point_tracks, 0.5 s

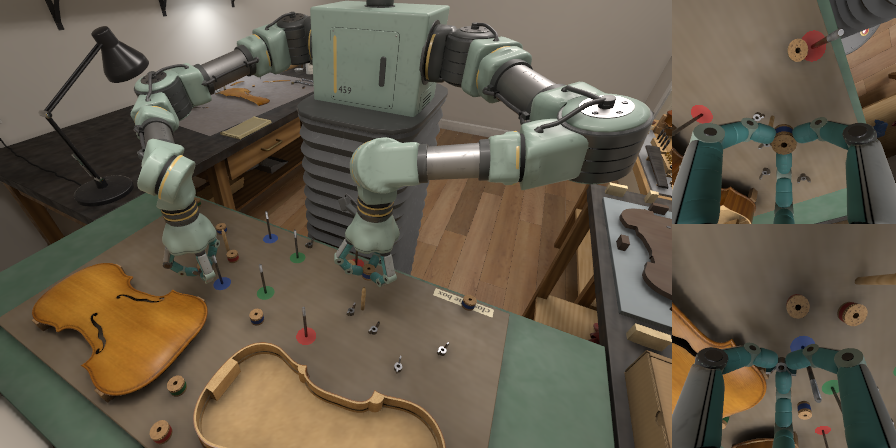R -279 105 694, 0 79 62, 98 -11 14, 11, tips 0 -16 132, 10 5 132, -12 6 132. L 64 98 648, 0 78 62, 47 -55 69, 21, tips 0 19 132, 16 -9 131, -16 -9 132. Base. Camera 1392, 0 -78 -62
0: (186.4, 228.6, 0.620)
1: (194.6, 273.8, 0.692)
2: (210.1, 271.8, 0.697)
3: (0.000, -0.016, 0.132)
4: (0.010, 0.005, 0.132)
5: (-0.012, 0.006, 0.132)
10: (372.1, 225.0, 0.573)
11: (371.7, 266.0, 0.662)
12: (363.2, 279.7, 0.633)
13: (0.000, 0.019, 0.132)
14: (0.016, -0.009, 0.131)
15: (-0.016, -0.009, 0.132)
base: (0.000, 0.000, 0.000)

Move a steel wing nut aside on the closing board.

0: (169.4, 218.8, 0.631)
1: (180.1, 264.3, 0.703)
2: (193.7, 262.4, 0.707)
3: (0.000, -0.015, 0.131)
4: (0.009, 0.005, 0.131)
5: (-0.009, 0.005, 0.130)
10: (324.8, 184.0, 0.603)
11: (329.1, 230.6, 0.686)
12: (322.8, 238.0, 0.668)
13: (0.000, 0.017, 0.130)
14: (0.013, -0.008, 0.130)
15: (-0.013, -0.008, 0.130)
